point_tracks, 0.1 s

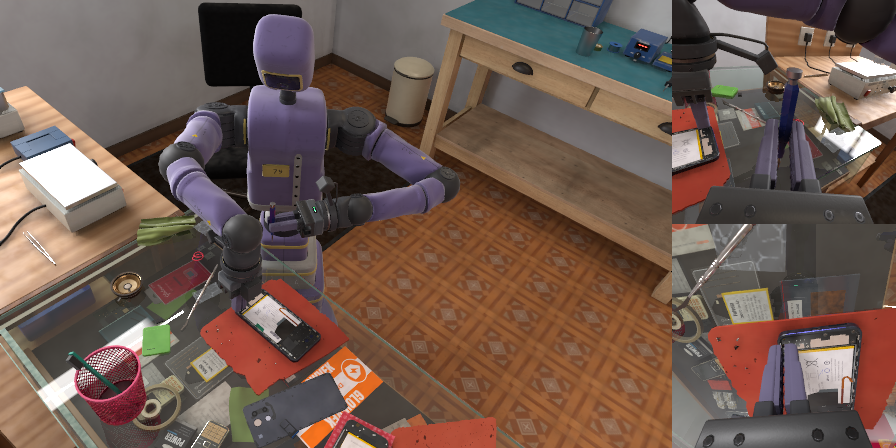R -181 148 912, -16 74 65, 69 -39 62, 2. L -123 -1 971, -94 16 -30, -32 -68 65, 10. Camera 788, 9 -71 -69
0: (240.5, 257.5, 0.834)
1: (233.5, 305.2, 0.905)
2: (242.8, 299.5, 0.918)
10: (330.4, 213.2, 1.006)
11: (271.7, 217.6, 0.980)
12: (275.3, 227.8, 0.961)

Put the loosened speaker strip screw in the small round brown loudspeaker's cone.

0: (240.5, 254.3, 0.828)
1: (232.9, 302.8, 0.898)
2: (243.1, 296.7, 0.912)
10: (330.5, 213.3, 1.006)
11: (272.4, 219.4, 0.977)
12: (274.8, 226.2, 0.964)
